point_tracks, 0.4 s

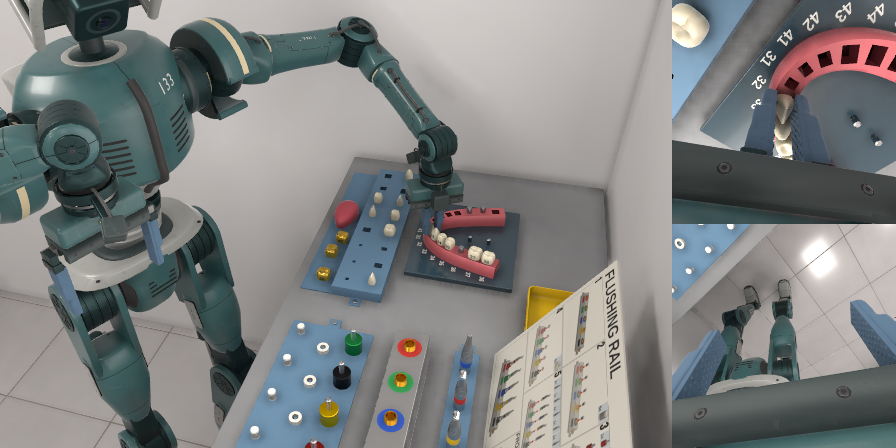R -279 69 822, 3 79 62, -67 47 -58, 110. L 205 8 1390, 3 79 62, 98 -16 15, 14. Base. Camera 923, -3 -79 -62
0: (90.4, 200.8, 0.749)
1: (157.2, 251.6, 0.860)
2: (68.9, 305.1, 0.785)
10: (434.0, 180.3, 1.317)
11: (438.3, 225.3, 1.393)
12: (423.0, 227.8, 1.388)
base: (0.000, 0.000, 0.000)

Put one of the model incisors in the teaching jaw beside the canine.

0: (90.4, 200.7, 0.748)
1: (157.3, 251.5, 0.860)
2: (68.9, 305.0, 0.785)
10: (434.0, 180.3, 1.317)
11: (441.6, 224.8, 1.394)
12: (419.7, 228.4, 1.387)
